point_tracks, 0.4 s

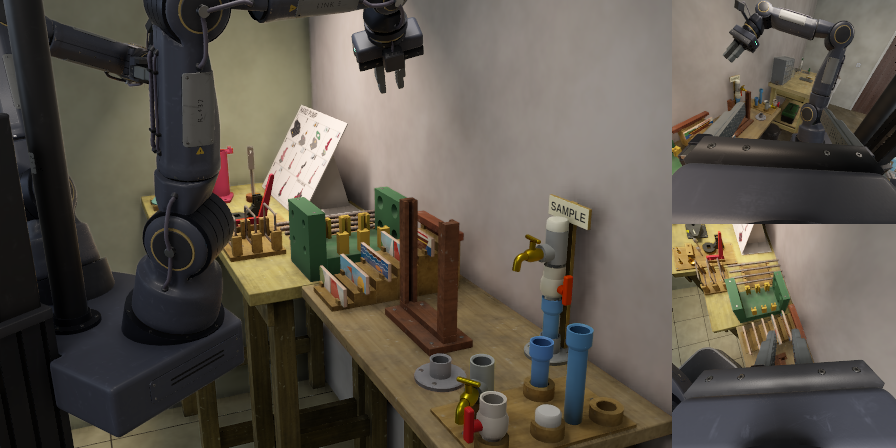R 98 -252 1260, 12 50 86, 96 -27 2, 22. L -306 -292 1396, 63 28 -72, -77 12 -62, 110. Base. Camera 592, -3 -95 -30
0: (385.7, 32.8, 1.156)
1: (378.5, 84.9, 1.259)
2: (401.0, 78.7, 1.260)
10: (153.1, 67.8, 1.483)
11: (149.1, 74.8, 1.355)
12: (209.0, 75.8, 1.436)
base: (0.000, 0.000, 0.000)

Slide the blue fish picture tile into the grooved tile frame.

0: (406.1, 66.7, 1.192)
1: (390.5, 114.9, 1.292)
2: (412.7, 111.6, 1.296)
10: (153.2, 67.9, 1.483)
11: (149.1, 75.0, 1.355)
12: (209.0, 75.9, 1.436)
